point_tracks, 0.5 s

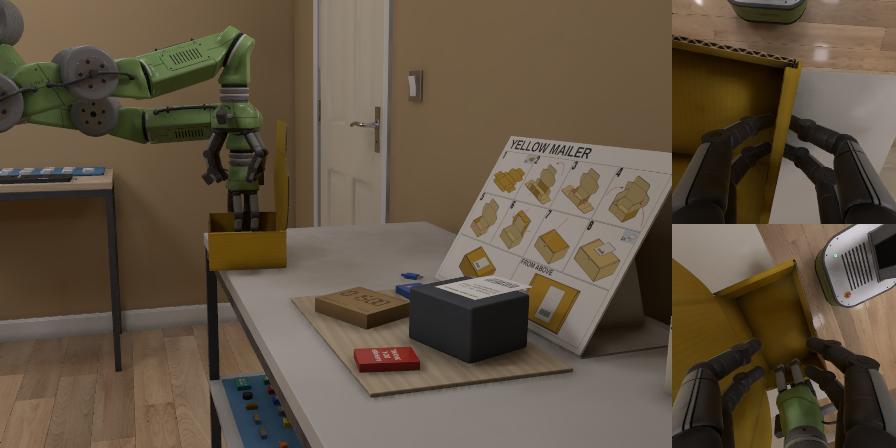R -206 -102 1456, 0 98 19, -99 -3 16, 48, tips 18 -32 146, 18 33 147, -18 32 147, -18 -32 147. L -213 14 1605, -1 98 18, -31 -17 93, 8, tips 19 7 143, 18 -17 144, -18 -21 145, -18 1 143. Base. Camera 1123, 0 -98 -18
0: (234.1, 115.5, 1.433)
1: (251.7, 174.3, 1.450)
2: (219.9, 173.7, 1.461)
3: (0.018, -0.032, 0.146)
4: (0.018, 0.033, 0.147)
5: (-0.018, 0.032, 0.147)
6: (-0.018, -0.032, 0.147)
10: (241.2, 177.1, 1.583)
11: (240.9, 228.2, 1.618)
12: (243.3, 230.4, 1.592)
13: (0.019, 0.007, 0.143)
14: (0.018, -0.017, 0.144)
15: (-0.018, -0.021, 0.145)
16: (-0.018, 0.001, 0.143)
base: (0.000, 0.000, 0.000)

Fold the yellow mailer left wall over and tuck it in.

0: (235.4, 108.5, 1.434)
1: (252.4, 167.5, 1.448)
2: (221.6, 166.5, 1.465)
5: (-0.018, 0.033, 0.147)
10: (242.3, 177.2, 1.584)
11: (242.5, 228.6, 1.615)
12: (244.3, 230.1, 1.596)
13: (0.019, 0.003, 0.142)
14: (0.018, -0.014, 0.143)
15: (-0.018, -0.013, 0.143)
16: (-0.018, -0.004, 0.141)
base: (0.000, 0.000, -0.001)
